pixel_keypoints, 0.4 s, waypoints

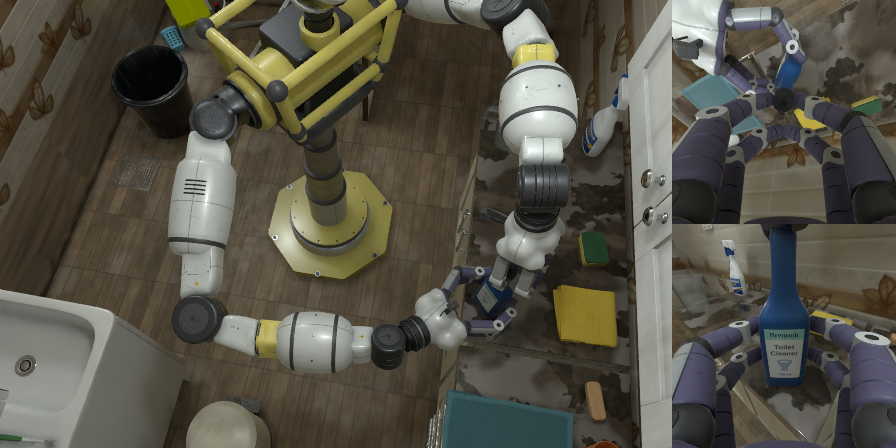R 420 182 1456, 87 -35 35, 47 79 -39, 68, tips 30 -46 234, 29 48 234, -29 51 234, -29 -49 234. L 439 123 1301, 15 58 80, 60 -70 39, 27, tips 29 25 235, 29 -27 235, -29 -10 229, -29 10 229. Camera 1526, -5 -42 -90

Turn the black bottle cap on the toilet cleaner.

R620628500648584498664618502t500517496i500475494m500474494r500527494 L683529503690568493670588496t500509500i500491500m500488502r500513502
